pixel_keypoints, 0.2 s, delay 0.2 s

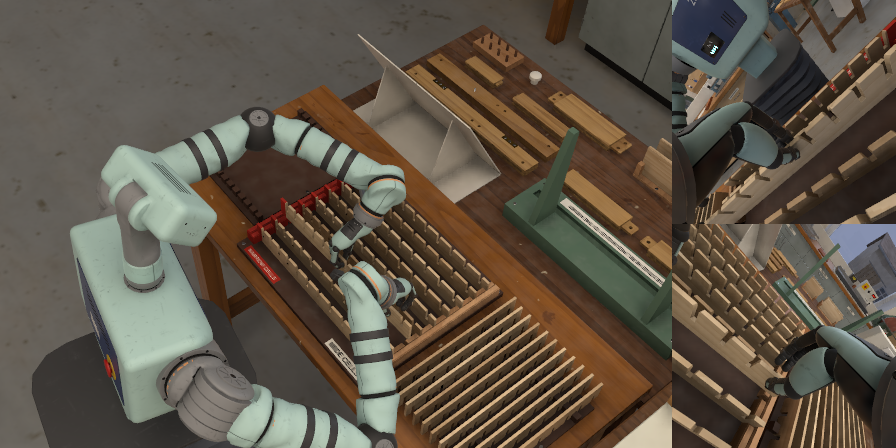R 118 170 1748, 0 62 78, 80 -47 38, 19, tips 13 24 105, 18 55 105, 3 56 105. L 13 76 1852, -4 65 75, 76 -47 45, 2, tips 13 -31 105, 18 -45 106, 4 -46 105. Base. Camera 1585, 0 -62 -78

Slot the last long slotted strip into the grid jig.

R559582512550639512562627510t500505500i500496500m500495500 L508498500508549500503555501t502489496i499509497m499503499 B500500500
